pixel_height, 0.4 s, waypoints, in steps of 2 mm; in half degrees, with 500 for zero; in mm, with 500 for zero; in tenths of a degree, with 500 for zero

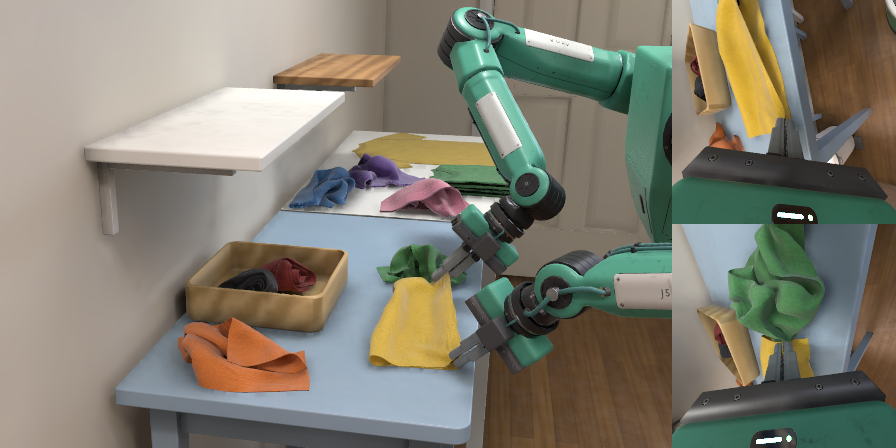R 181 493 1249, -70 71 5, 71 70 -7, 2. L 178 508 994, -53 70 47, 53 71 -47, 2. Base. Camera 1328, 0 31 95, 100 -1 0

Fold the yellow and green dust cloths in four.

R439276417500500500498 L460354411500500500501 B500500500
